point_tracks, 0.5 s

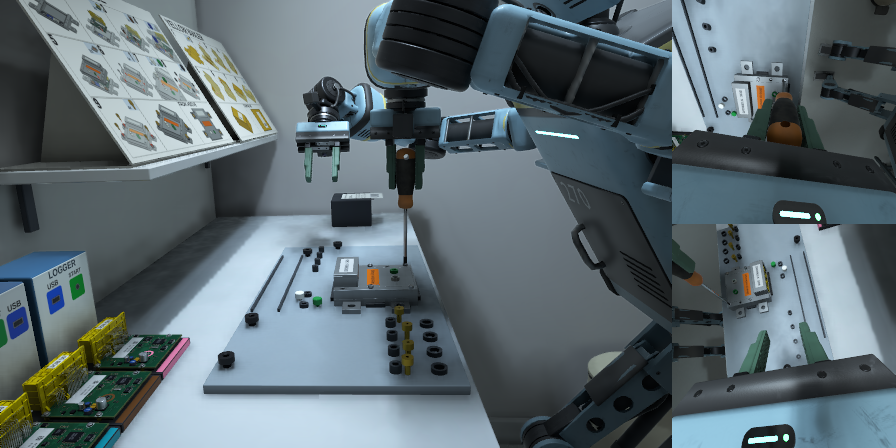R -29 -100 966, -2 88 -47, -100 1 7, 42. L 118 -71 802, 3 97 24, 97 3 -24, 33. Base. Camera 308, -4 -97 -23
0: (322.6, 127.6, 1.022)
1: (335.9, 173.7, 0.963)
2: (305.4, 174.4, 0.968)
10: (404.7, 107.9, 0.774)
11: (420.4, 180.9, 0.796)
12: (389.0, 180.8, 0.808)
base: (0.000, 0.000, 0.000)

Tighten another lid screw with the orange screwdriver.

0: (322.4, 127.8, 1.022)
1: (335.7, 173.9, 0.964)
2: (305.2, 174.6, 0.968)
10: (404.5, 109.8, 0.775)
11: (408.4, 183.3, 0.795)
12: (400.1, 182.0, 0.811)
